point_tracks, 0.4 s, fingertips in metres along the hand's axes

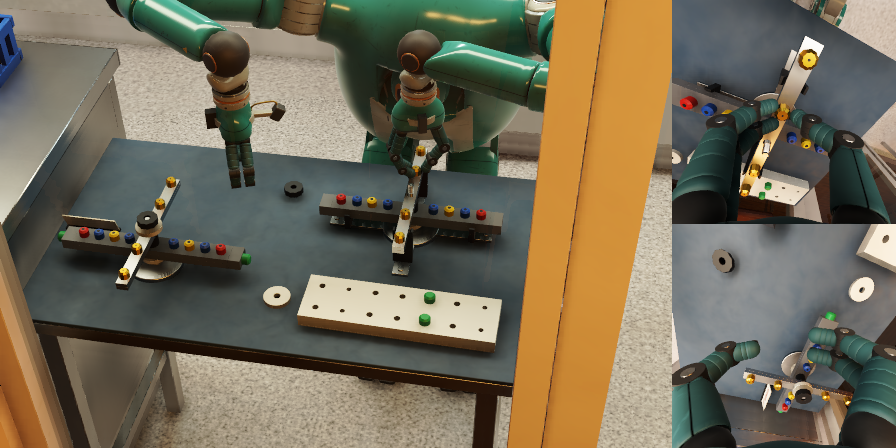R -160 -89 1843, 4 74 67, 15 65 -74, 47, tips 0 -33 129, 12 32 131, -12 31 131. L 143 -102 1921, 3 75 66, 99 -12 9, 12, tips 0 16 145, 12 -14 147, -12 -13 146. Base. Camera 1303, -4 -75 -66
0: (232.9, 113.0, 1.763)
1: (238.4, 158.5, 1.868)
2: (242.0, 183.1, 1.819)
3 thumb: (0.000, -0.033, 0.129)
4 index: (0.012, 0.032, 0.131)
5 middle: (-0.012, 0.031, 0.131)
10: (417.2, 109.2, 1.842)
11: (425.0, 164.0, 1.922)
12: (407.1, 166.1, 1.919)
13 thumb: (0.000, 0.016, 0.145)
14 index: (0.012, -0.014, 0.147)
15 middle: (-0.012, -0.013, 0.146)
base: (0.000, 0.000, 0.000)

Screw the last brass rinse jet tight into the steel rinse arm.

0: (233.0, 113.1, 1.764)
1: (238.5, 158.5, 1.868)
2: (242.1, 183.1, 1.819)
3 thumb: (0.000, -0.032, 0.129)
5 middle: (-0.012, 0.032, 0.131)
10: (416.5, 108.5, 1.843)
11: (419.8, 159.6, 1.932)
12: (411.3, 169.4, 1.912)
13 thumb: (0.000, 0.015, 0.145)
14 index: (0.012, -0.014, 0.146)
